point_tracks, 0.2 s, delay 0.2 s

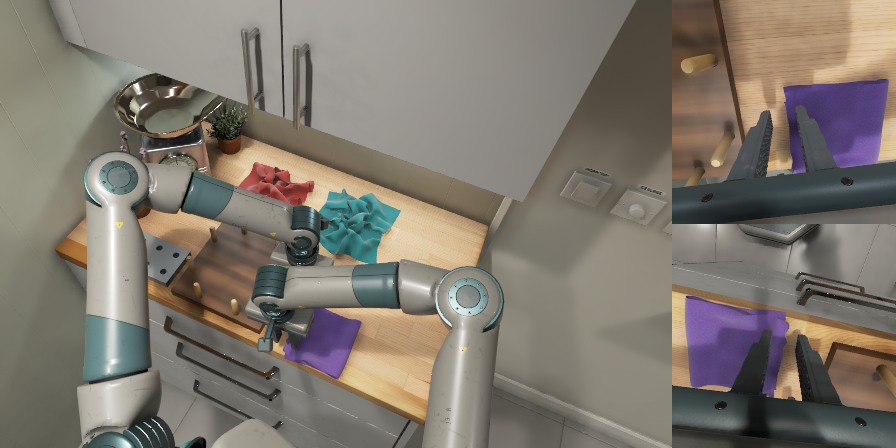R -110 256 1111, 0 55 84, -94 -29 19, 30. L -79 180 1171, -5 67 75, 94 28 -19, 30. Base. Camera 1092, 6 -61 -79
0: (280.3, 317.2, 1.010)
1: (295.9, 342.0, 1.106)
2: (275.0, 334.5, 1.115)
10: (301.3, 269.3, 1.082)
11: (311.3, 303.2, 1.166)
12: (291.5, 296.6, 1.176)
base: (0.000, 0.000, 0.000)

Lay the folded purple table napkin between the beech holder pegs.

0: (283.0, 314.4, 0.998)
1: (296.7, 339.5, 1.095)
2: (275.5, 331.5, 1.103)
10: (304.1, 267.0, 1.069)
11: (312.0, 301.0, 1.155)
12: (292.0, 293.8, 1.163)
